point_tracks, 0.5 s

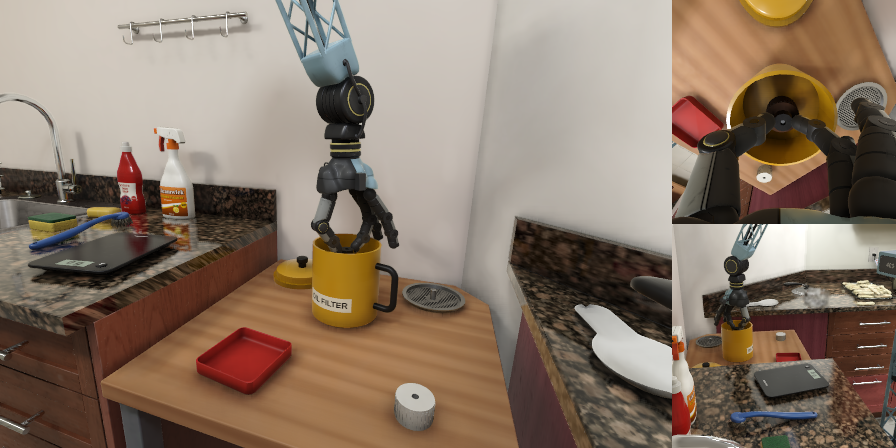R 22 40 696, 2 96 27, 90 -14 42, 21, tips 0 -24 176, 30 96 176, 0 20 178, -30 96 176. Camera 368, 3 -97 -25
0: (345.0, 184.9, 0.664)
1: (337.0, 243.9, 0.688)
2: (354.4, 240.7, 0.705)
3: (0.000, -0.024, 0.176)
4: (0.030, 0.096, 0.176)
5: (0.000, 0.020, 0.178)
6: (-0.030, 0.096, 0.176)

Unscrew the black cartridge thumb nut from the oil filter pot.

0: (348.8, 184.8, 0.659)
1: (346.9, 244.5, 0.682)
2: (346.9, 240.0, 0.707)
3: (0.000, -0.012, 0.172)
4: (0.030, 0.094, 0.177)
5: (0.000, 0.004, 0.171)
6: (-0.030, 0.095, 0.176)
